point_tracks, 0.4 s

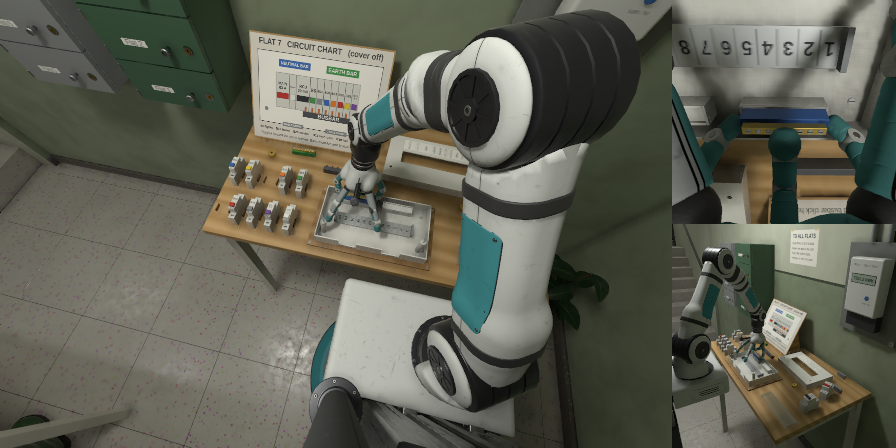R 62 -73 825, -3 52 85, -40 -79 47, 108, tips 0 -118 127, 104 -34 136, 30 36 148, 13 -17 93, -43 -17 148. Base. Camera 760, 0 -44 -90
0: (360.5, 169.7, 0.722)
1: (366.3, 214.9, 0.795)
2: (347.0, 181.9, 0.855)
3: (0.000, -0.118, 0.127)
4: (0.104, -0.034, 0.136)
5: (0.030, 0.036, 0.148)
6: (0.013, -0.017, 0.093)
7: (-0.043, -0.017, 0.148)
base: (0.000, 0.000, 0.000)

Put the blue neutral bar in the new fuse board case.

0: (360.1, 171.4, 0.721)
1: (365.0, 213.7, 0.800)
2: (347.9, 183.7, 0.851)
3: (0.000, -0.118, 0.128)
4: (0.103, -0.033, 0.136)
5: (0.018, 0.037, 0.143)
7: (-0.044, -0.006, 0.143)
